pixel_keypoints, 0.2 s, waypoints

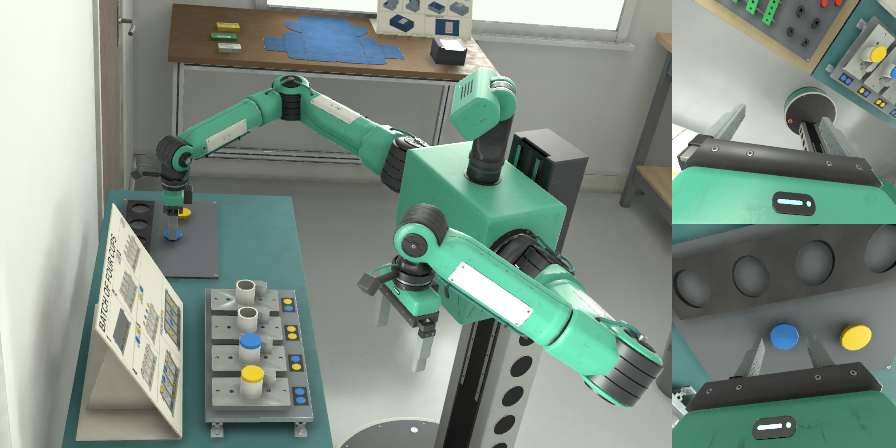R -408 9 2224, -11 85 51, -13 -53 84, 60. L 104 190 1445, -11 85 51, -45 -50 74, 110. Camera 1228, 12 -85 -51

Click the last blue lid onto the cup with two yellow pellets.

R338446502337521502338495502 L574583500543638500583710500
